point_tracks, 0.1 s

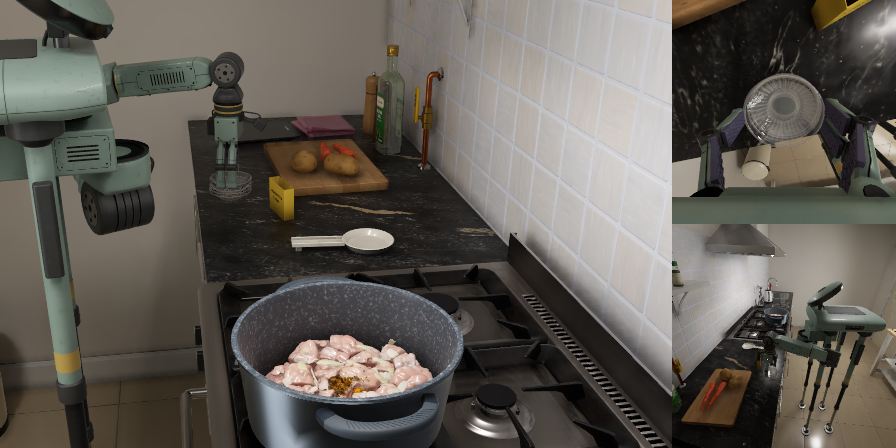R -242 -110 1874, -2 92 39, -5 39 -92, 94. Base. Camera 693, 2 -92 -39
0: (228.1, 124.4, 1.828)
1: (233.7, 166.9, 1.927)
2: (225.5, 183.4, 1.822)
base: (0.000, 0.000, 0.000)

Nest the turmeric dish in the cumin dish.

0: (228.2, 127.4, 1.831)
1: (234.3, 168.7, 1.936)
2: (225.0, 187.5, 1.818)
